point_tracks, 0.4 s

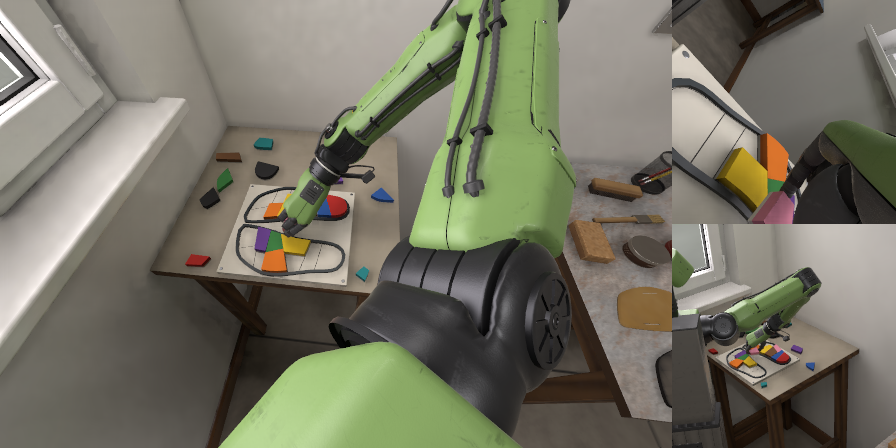R -98 -2 614, -47 35 81, -37 75 -54, 22, tips 15 21 125, 15 73 126, 7 44 71, -10 40 63. Base. Head -49 56. Camera 571, 0 -57 -82
0: (313.5, 200.2, 0.517)
1: (296.4, 215.1, 0.626)
2: (287.9, 229.0, 0.603)
3: (0.015, 0.021, 0.125)
4: (0.015, 0.073, 0.126)
5: (0.007, 0.044, 0.071)
6: (-0.010, 0.040, 0.063)
base: (0.000, 0.000, 0.000)
head: (-0.851, 0.969)

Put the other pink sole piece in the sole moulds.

0: (320.8, 233.4, 0.489)
1: (295.5, 250.8, 0.585)
2: (294.0, 262.5, 0.570)
3: (0.015, 0.024, 0.124)
4: (0.015, 0.070, 0.125)
